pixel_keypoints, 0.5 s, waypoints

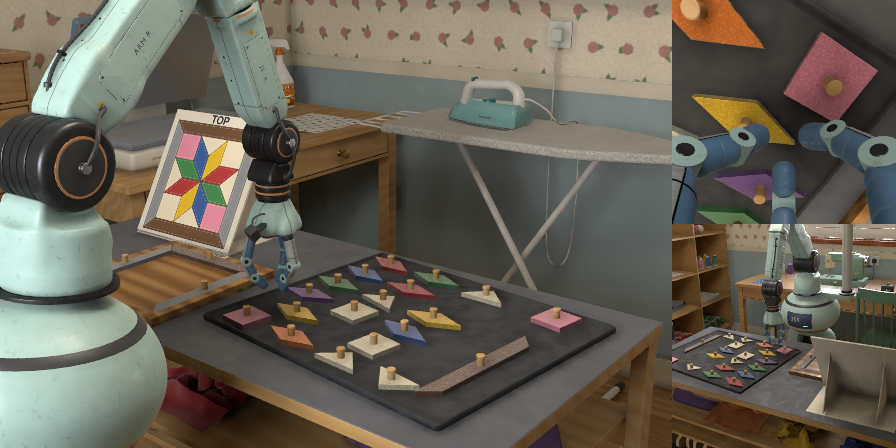R -106 98 1569, 1 95 31, -66 -23 72, 25, tips 0 -20 146, 18 10 146, -18 10 147. Base. Camera 1413, -2 -95 -30

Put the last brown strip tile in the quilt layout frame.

R499502451502612446499595458t500500500i500500500m500500500
